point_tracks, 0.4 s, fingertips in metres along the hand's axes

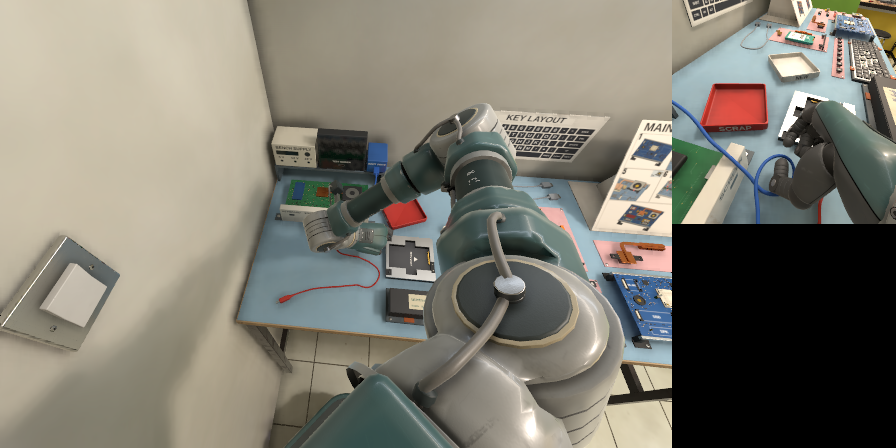R 97 25 811, 11 8 99, 99 8 -11, 7, tips 17 31 106, 18 63 108, 7 44 74, -10 40 66, -22 39 59. Base. Head -42 55. Camera 720, 0 -57 -82
0: (371.3, 229.6, 0.692)
1: (365.8, 231.8, 0.813)
2: (375.8, 232.6, 0.810)
3 thumb: (0.017, 0.031, 0.106)
4 index: (0.018, 0.063, 0.108)
5 middle: (0.007, 0.044, 0.074)
6 ring: (-0.010, 0.040, 0.066)
7 little: (-0.022, 0.039, 0.059)
base: (0.000, 0.000, 0.000)
head: (-0.739, 0.960)

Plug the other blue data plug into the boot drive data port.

0: (371.1, 232.4, 0.702)
1: (365.7, 234.2, 0.823)
2: (375.6, 235.0, 0.820)
4 index: (0.017, 0.063, 0.108)
7 little: (-0.021, 0.039, 0.059)
